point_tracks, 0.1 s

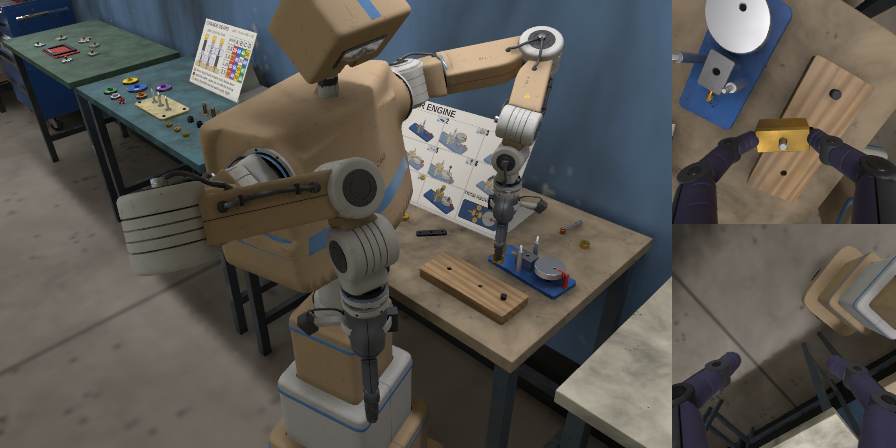R 46 222 815, 6 83 55, -3 -55 83, 80, tips 0 -49 146, 0 48 147. L 380 54 1355, 6 84 54, -35 53 -77, 43, tips 0 29 145, 0 -31 146. Base. Camera 1794, -7 -83 -55
0: (365.0, 318.8, 0.749)
1: (370.9, 412.2, 0.774)
2: (365.6, 355.9, 0.857)
3: (0.000, -0.049, 0.146)
4: (0.000, 0.048, 0.147)
10: (504.3, 201.9, 1.290)
11: (497.6, 254.1, 1.330)
12: (501.2, 238.8, 1.379)
13: (0.000, 0.029, 0.145)
14: (0.000, -0.031, 0.146)
base: (0.000, 0.000, 0.000)

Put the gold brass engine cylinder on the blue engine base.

0: (365.2, 318.6, 0.749)
1: (371.1, 412.2, 0.774)
2: (365.8, 355.6, 0.857)
10: (519.0, 187.0, 1.294)
11: (516.8, 237.8, 1.339)
12: (510.6, 226.1, 1.380)
13: (0.000, 0.003, 0.136)
14: (0.000, 0.008, 0.130)
